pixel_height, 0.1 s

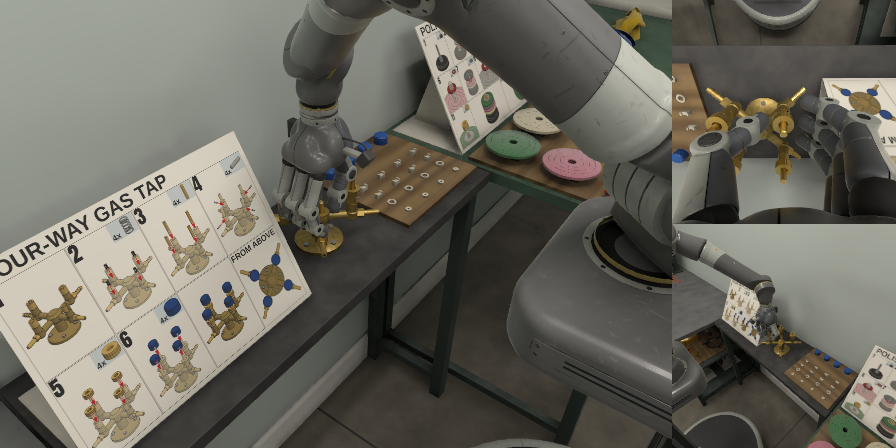R -28 612 834, 0 100 0, -67 0 -75, 39, tips 0 -32 176, 30 29 178, 0 30 178, -30 29 178. Base. Camera 727, 0 61 79, 100 0 0

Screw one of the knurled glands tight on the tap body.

R320210115500455500501t500500500i500500500m500500500r500500500 B500500500
